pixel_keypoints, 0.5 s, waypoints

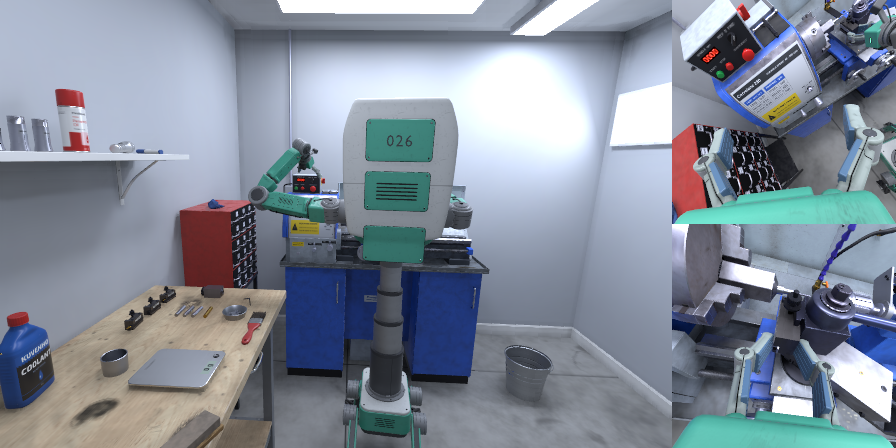R 208 -40 2142, 4 30 95, 100 3 -5, 28. L -147 -281 1862, 13 53 84, 89 30 -33, 116. Base. Camera 630, 2 -98 -20

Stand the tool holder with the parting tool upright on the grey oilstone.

R533457490530467491532467491 L469403499484430500463421499 B499499501
